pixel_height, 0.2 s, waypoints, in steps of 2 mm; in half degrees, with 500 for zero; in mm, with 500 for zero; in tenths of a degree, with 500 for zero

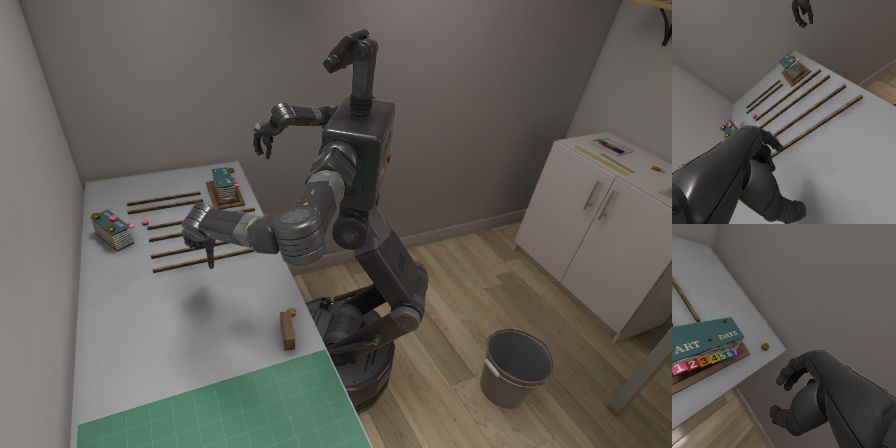R -234 845 1546, 0 100 0, -71 0 70, 28, tips 15 25 124, 24 68 125, 7 68 125, -10 40 66, -22 39 59. L -315 845 939, 0 100 0, 42 0 -91, 52, tips 15 -1 124, 15 -93 125, 6 -44 74, -9 -40 66, -21 -39 60. Base. Camera 1811, 4 61 80, 100 -6 0

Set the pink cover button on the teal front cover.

R263153483500500499499t500500500i500500500m499500500r500500500l500500500 L206253483501502500501t500500500m500500500r500500500l500500500 B496509559
